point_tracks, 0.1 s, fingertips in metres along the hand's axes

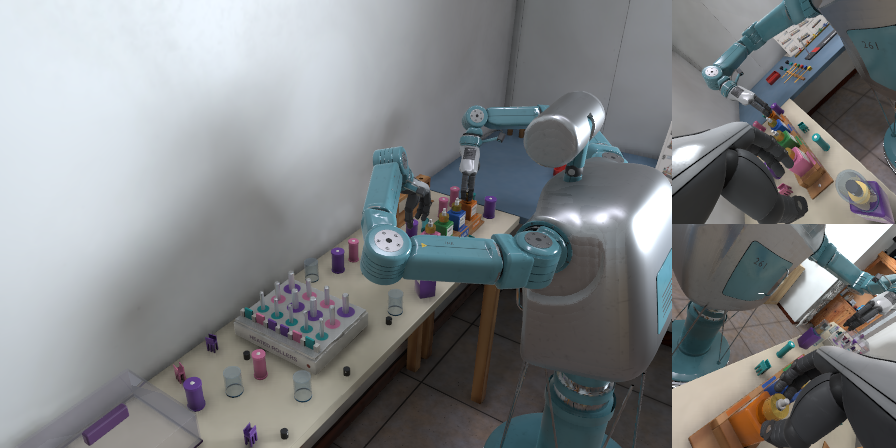R 400 -94 1848, 3 86 50, -34 48 -81, 36, tips 15 21 125, 24 72 125, 6 73 126. L 203 -12 1567, 2 86 50, -60 41 -68, 36, tips 15 -21 124, 24 -72 126, 6 -72 125. Base. Camera 1784, -2 -86 -50
0: (471.0, 155.0, 1.788)
1: (469.2, 187.5, 1.871)
2: (466.2, 195.8, 1.826)
3 thumb: (0.015, 0.021, 0.125)
4 index: (0.024, 0.072, 0.125)
5 middle: (0.006, 0.073, 0.126)
10: (417.0, 176.0, 1.507)
11: (409.0, 222.9, 1.548)
12: (420.2, 214.0, 1.586)
13 thumb: (0.015, -0.021, 0.124)
14 index: (0.024, -0.072, 0.126)
15 middle: (0.006, -0.072, 0.125)
base: (0.000, 0.000, 0.000)

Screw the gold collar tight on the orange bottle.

0: (470.9, 155.4, 1.788)
1: (464.5, 187.8, 1.872)
2: (470.7, 196.3, 1.824)
4 index: (0.024, 0.073, 0.125)
5 middle: (0.006, 0.073, 0.125)
10: (416.9, 176.3, 1.507)
11: (409.0, 223.2, 1.548)
12: (420.3, 214.2, 1.587)
